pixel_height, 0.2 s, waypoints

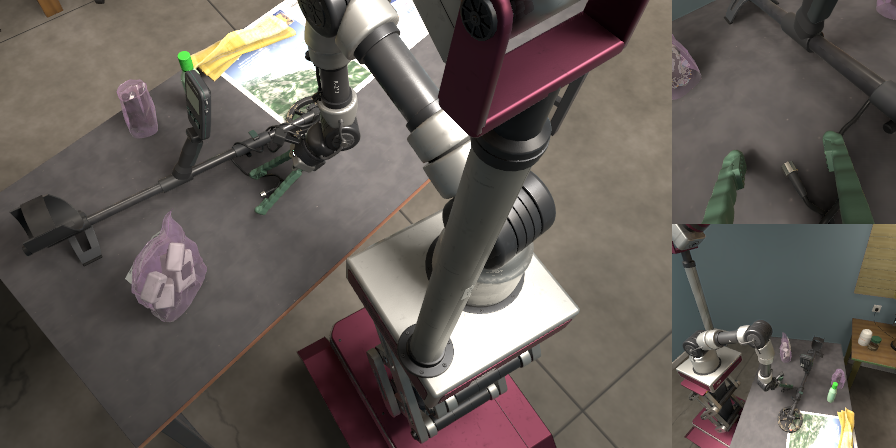R -175 1118 699, -70 70 -14, -20 1 98, 80. Camera 1142, 0 88 48, 100 0 0

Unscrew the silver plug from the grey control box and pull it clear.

R259190025500500500500
